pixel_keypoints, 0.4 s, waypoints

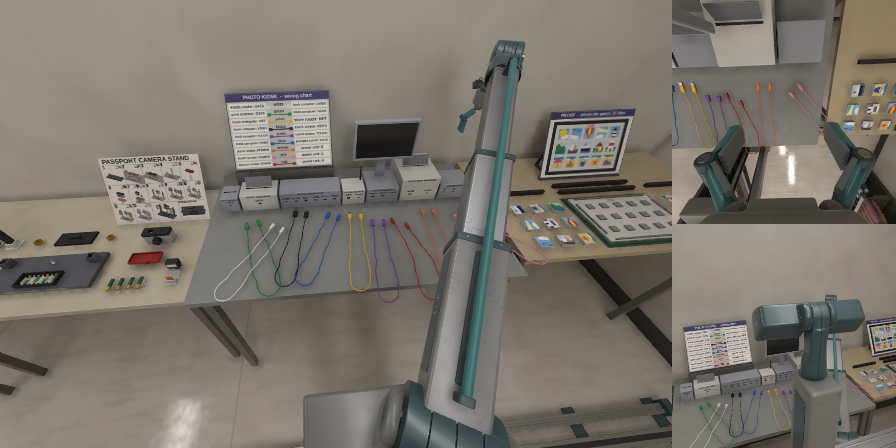R 484 -325 910, 0 68 73, 100 -7 7, 96. Base. Camera 1659, 0 -68 -73

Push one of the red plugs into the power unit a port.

R613347516586397515618394515 B500500500
